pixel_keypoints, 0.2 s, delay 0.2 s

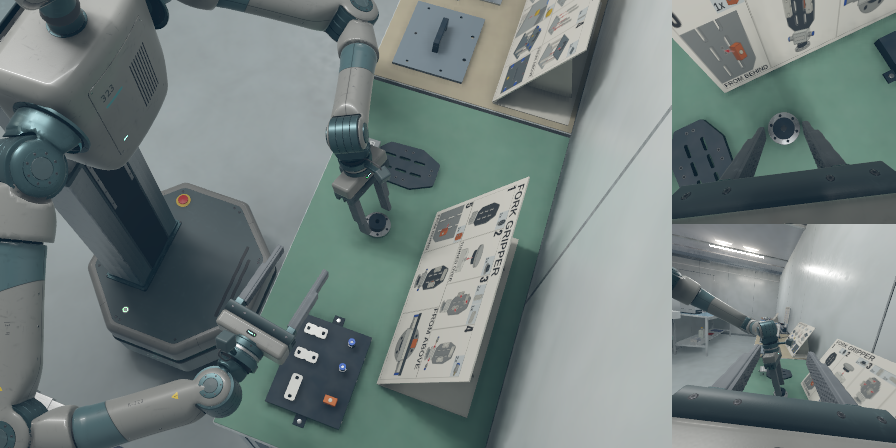R -63 73 1211, 51 -78 37, 86 46 -22, 82. L 88 -17 1533, 25 61 75, -63 69 -36, 66. Base. Camera 1415, -1 -43 -90

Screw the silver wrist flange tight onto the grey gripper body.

R427644500 L527445509529515508551476508 B500500500
